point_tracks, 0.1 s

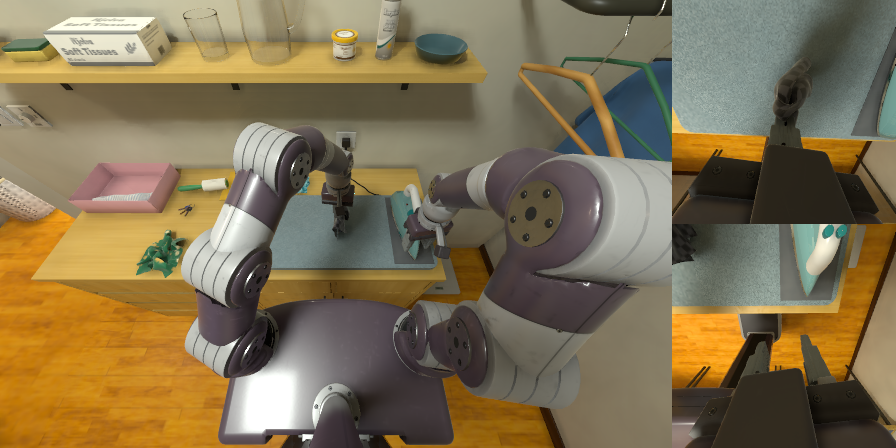R 221 55 623, 0 54 84, 98 -15 9, 46. L 7 -37 759, 0 54 84, 99 11 -8, 2. Base. Head 0 57. Camera 1677, 0 -54 -84
0: (430.0, 219.1, 0.521)
1: (403.2, 244.9, 0.619)
2: (426.0, 241.0, 0.626)
10: (337.2, 188.3, 0.658)
11: (340.3, 212.4, 0.758)
12: (333.8, 211.7, 0.760)
base: (0.000, 0.000, 0.000)
head: (0.001, 1.000)

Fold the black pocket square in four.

0: (430.1, 219.2, 0.521)
1: (403.3, 244.9, 0.619)
2: (426.0, 241.0, 0.626)
10: (332.5, 185.6, 0.653)
11: (336.6, 209.7, 0.754)
12: (329.5, 209.0, 0.756)
